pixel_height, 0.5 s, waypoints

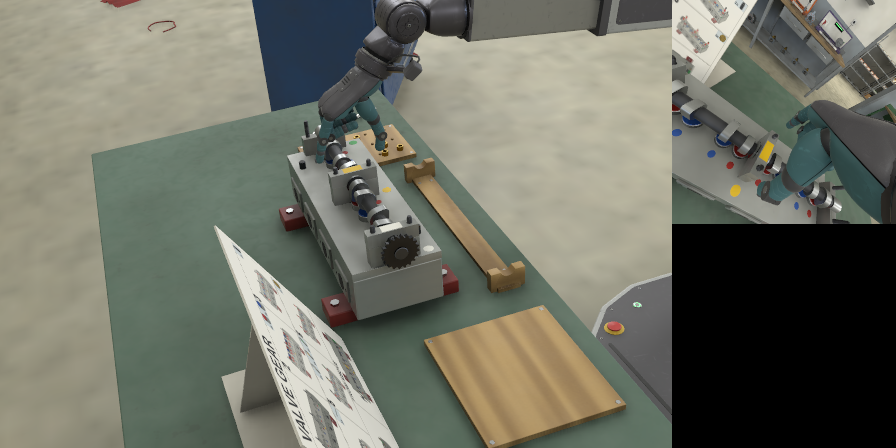R -56 672 1241, -1 100 0, -96 0 -29, 56, tips 16 -5 122, 16 100 120, 7 33 77, -8 29 69, -17 31 60. Base. Camera 850, -6 55 83, 99 12 0

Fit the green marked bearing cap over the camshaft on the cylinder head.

R329099184500501499503t499499500i500501499m499503510r500502509l500502510 B500500500
